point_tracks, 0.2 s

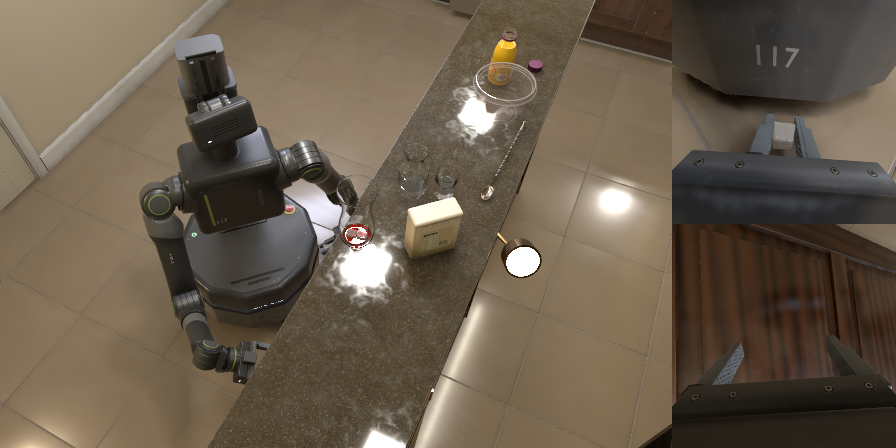R -174 421 1691, 89 27 36, 0 -80 60, 105. L -53 104 2429, -87 47 16, -31 -76 57, 24. Camera 2038, -2 -59 -80
0: (235.9, 360.1, 1.647)
1: (273.9, 388.5, 1.653)
2: (276.5, 347.6, 1.728)
10: (347.2, 234.5, 2.410)
11: (320.7, 243.8, 2.442)
12: (323.8, 252.2, 2.416)

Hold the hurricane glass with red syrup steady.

10: (350.3, 231.3, 2.399)
11: (323.7, 241.0, 2.430)
12: (326.7, 248.9, 2.406)
